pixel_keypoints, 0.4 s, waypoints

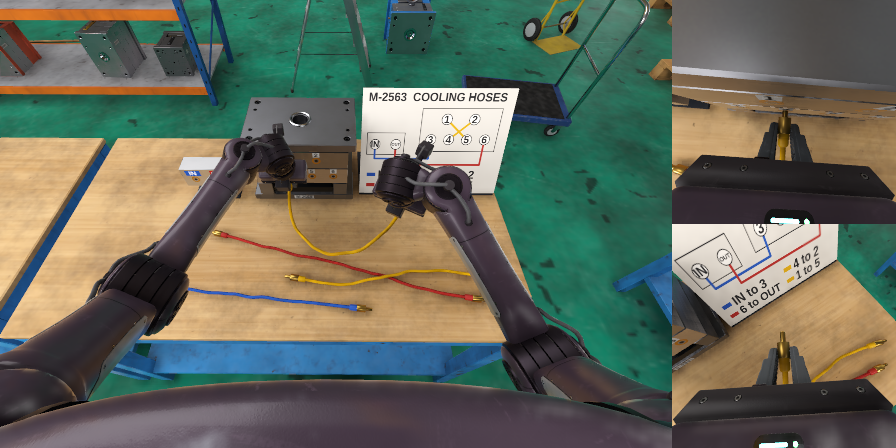R 160 -49 709, 26 11 96, 86 42 -28, 17. L -128 -113 841, 0 16 99, 100 1 -1, 17. Base. Head 0 56. Camera 1568, 0 -56 -83

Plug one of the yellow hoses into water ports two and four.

R564451500563465497572470504 L446410509457433508450432508 B500500500 E501498
